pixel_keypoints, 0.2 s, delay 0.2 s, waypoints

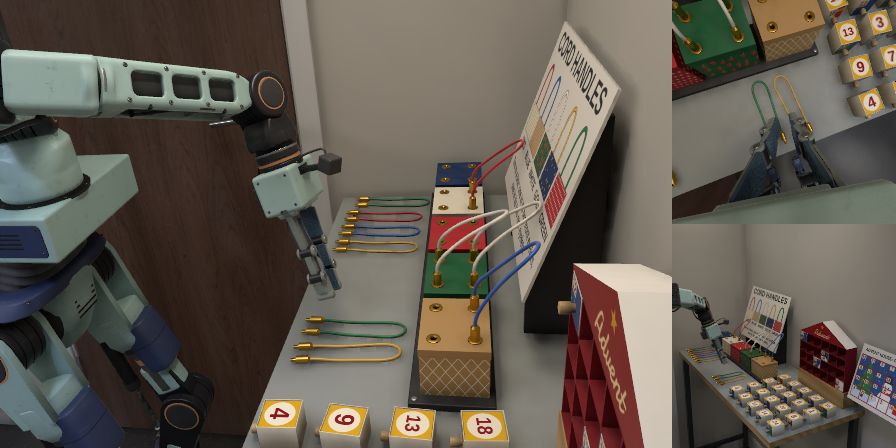R -15 85 900, 34 92 20, -29 31 -91, 21. Base. Camera 584, -11 -89 -45

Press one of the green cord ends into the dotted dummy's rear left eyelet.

R465486518477579546472600549 B500499500
